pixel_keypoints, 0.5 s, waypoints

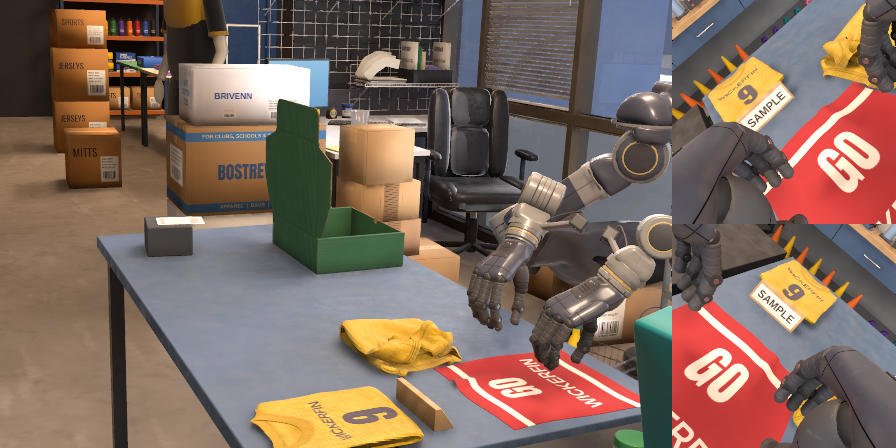R 293 165 1498, 2 99 13, -79 9 -61, 34, tips 14 22 125, 21 71 126, 4 71 125, -12 72 121, -28 73 109. L 350 204 1347, -7 94 34, 99 3 15, 34, tips 15 -22 124, 21 -71 125, 4 -71 125, -13 -73 121, -28 -74 109. Base. Camera 1385, 3 -97 -23

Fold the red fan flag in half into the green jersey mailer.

R676575498684673497667682499t500500500i500499500m500500500r500500500l500499500 L741625510747727511711728510t500500500i500500500m500500500r500501501l500500500 B500500500
